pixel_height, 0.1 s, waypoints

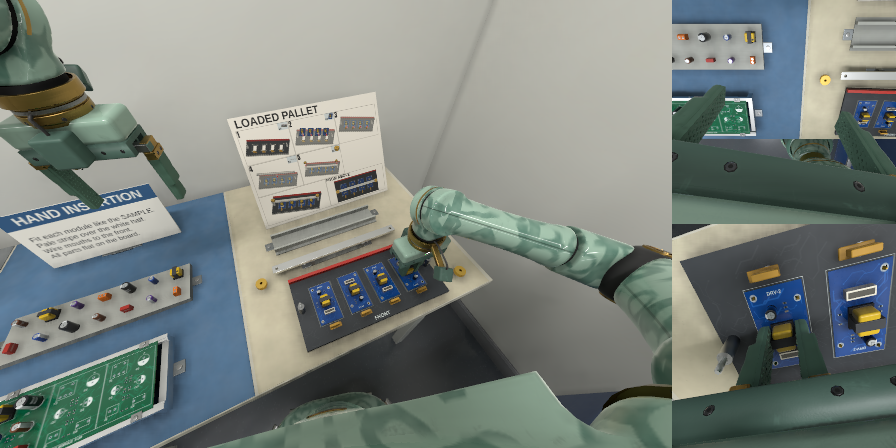R 178 490 268, 0 100 0, -93 1 -36, 23. L -305 233 254, 0 100 0, 98 0 18, 110. Base. Head -10 50. Camera 521, 0 77 64, 100 0 0

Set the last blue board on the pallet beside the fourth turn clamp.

R408267031500500500510 L135193288 B500500500 E502496
